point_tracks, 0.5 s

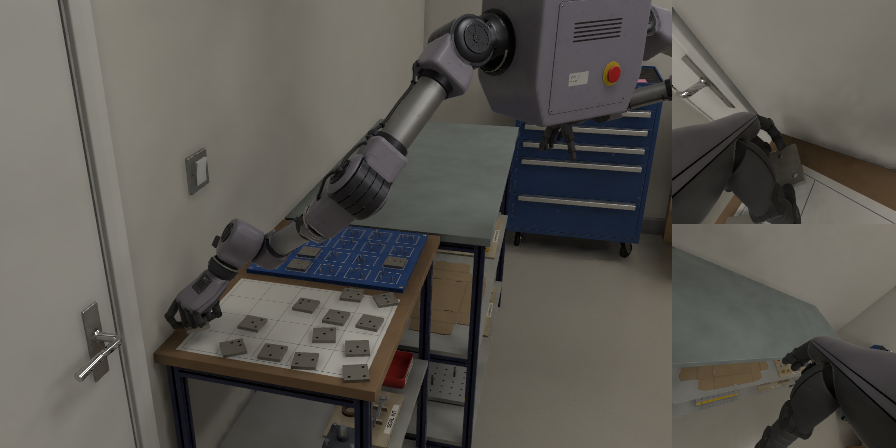R 647 -210 1994, 2 92 40, -47 -34 81, 96, tips 15 -12 123, 26 105 124, 5 106 125, -16 106 122, -40 102 103. L -302 219 1475, -6 85 52, 80 -27 53, 27, tips 14 -17 109, 24 -75 110, 5 -44 65, -12 -41 58, -27 -39 53. Base. Camera 809, -2 -92 -40
0: (561.6, 110.2, 1.946)
1: (572.0, 155.9, 1.947)
2: (542.8, 145.8, 2.041)
3: (0.015, -0.012, 0.123)
4: (0.026, 0.105, 0.124)
5: (0.005, 0.106, 0.125)
6: (-0.016, 0.106, 0.122)
7: (-0.040, 0.102, 0.103)
10: (192.1, 279.6, 1.413)
11: (204.8, 321.1, 1.488)
12: (184.8, 328.6, 1.462)
13: (0.014, -0.017, 0.109)
14: (0.024, -0.075, 0.110)
15: (0.005, -0.044, 0.065)
16: (-0.012, -0.041, 0.058)
17: (-0.027, -0.039, 0.053)
base: (0.000, 0.000, 0.000)

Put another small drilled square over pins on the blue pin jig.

0: (561.8, 110.2, 1.946)
1: (572.2, 156.0, 1.947)
2: (543.0, 145.8, 2.041)
10: (212.7, 264.8, 1.445)
11: (225.3, 307.8, 1.513)
12: (210.4, 310.3, 1.506)
13: (0.016, -0.029, 0.106)
14: (0.022, -0.064, 0.106)
15: (0.005, -0.045, 0.063)
16: (-0.012, -0.042, 0.056)
17: (-0.027, -0.040, 0.051)
